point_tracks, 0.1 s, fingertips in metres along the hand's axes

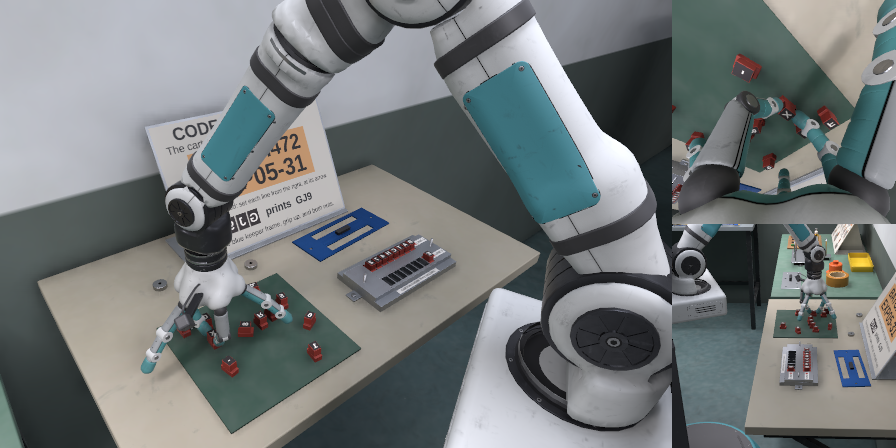R -198 177 766, -6 83 55, -50 -50 71, 85, tips 0 -16 146, 112 -36 129, 10 14 148, -69 95 129, -112 -36 129. Camera 604, 6 -84 -55
0: (207.9, 274.1, 0.700)
1: (225.0, 352.8, 0.728)
2: (205.1, 310.4, 0.803)
3 thumb: (0.000, -0.016, 0.146)
4 index: (0.112, -0.036, 0.129)
5 middle: (0.010, 0.014, 0.148)
6 ring: (-0.069, 0.095, 0.129)
7 little: (-0.112, -0.036, 0.129)

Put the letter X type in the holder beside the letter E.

0: (207.9, 274.2, 0.700)
1: (225.0, 352.7, 0.729)
2: (205.3, 310.7, 0.802)
3 thumb: (0.000, -0.016, 0.147)
5 middle: (0.010, 0.013, 0.148)
